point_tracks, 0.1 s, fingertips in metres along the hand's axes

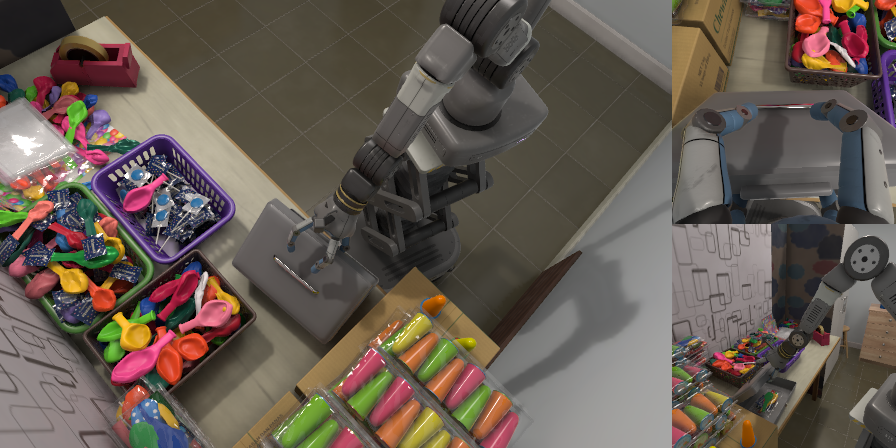R -47 55 896, -52 71 47, -23 -65 73, 70, tips 0 -42 123, 42 0 123, 0 42 123, -42 0 123. Camera 1029, 11 -40 -91
0: (343.2, 206.4, 0.840)
1: (315.2, 267.9, 0.864)
2: (306.5, 235.7, 0.929)
3 thumb: (0.000, -0.042, 0.123)
4 index: (0.042, 0.000, 0.123)
5 middle: (0.000, 0.042, 0.123)
6 ring: (-0.042, 0.000, 0.123)

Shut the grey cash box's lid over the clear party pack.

0: (353.8, 199.4, 0.884)
1: (326.4, 259.3, 0.898)
2: (315.9, 230.2, 0.968)
4 index: (0.043, 0.000, 0.123)
5 middle: (0.000, 0.043, 0.123)
